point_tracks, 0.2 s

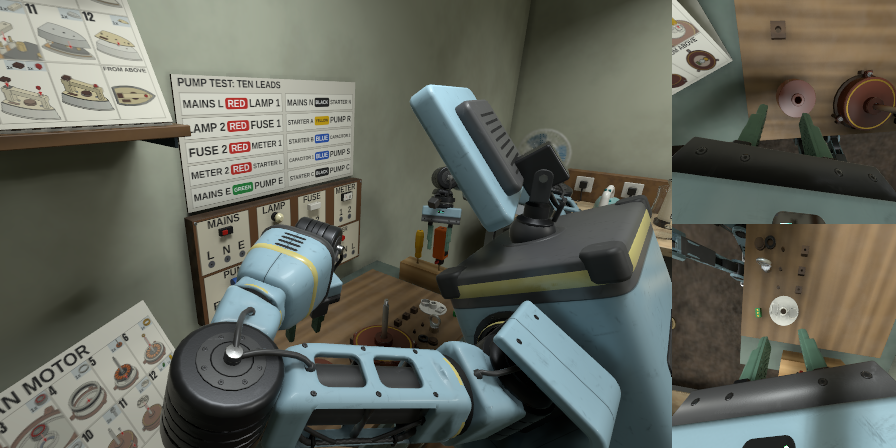R 312 68 1137, -8 99 10, -93 -11 34, 40. L -63 204 719, -15 84 52, 84 -17 51, 45. Base. Camera 651, 1 -94 -33
0: (441.2, 206.3, 1.125)
1: (447.2, 246.6, 1.127)
2: (427.1, 244.1, 1.147)
10: (309.4, 281.5, 0.656)
11: (317.1, 323.2, 0.736)
12: (287.2, 334.0, 0.702)
base: (0.000, 0.000, 0.000)

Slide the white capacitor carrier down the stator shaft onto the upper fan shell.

0: (436.1, 215.0, 1.123)
1: (445.7, 254.5, 1.126)
2: (426.8, 254.8, 1.126)
10: (309.3, 281.5, 0.656)
11: (317.1, 323.2, 0.736)
12: (287.1, 333.9, 0.702)
